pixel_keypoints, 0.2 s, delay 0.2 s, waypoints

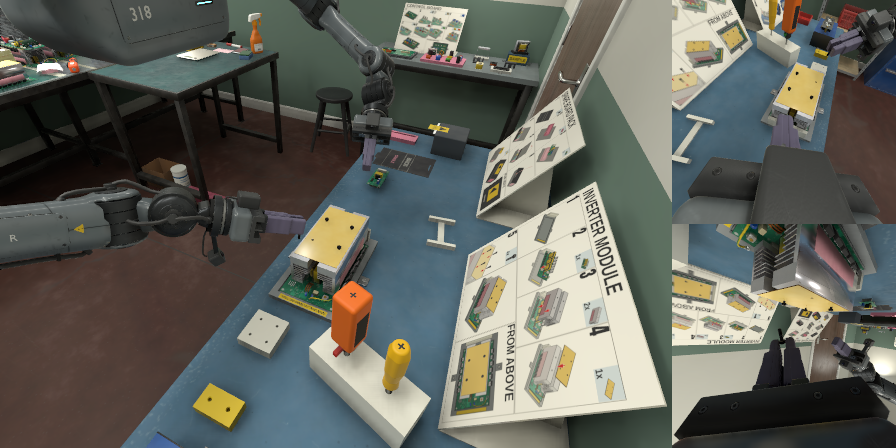R -73 1 621, 90 10 43, -37 -38 85, 8. L 75 -144 796, -16 93 -32, -99 -14 10, 0. Base. Camera 584, 4 -76 -65

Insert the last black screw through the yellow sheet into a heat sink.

R410478571473482554470471541 L536347500525409500536410500 B500500500
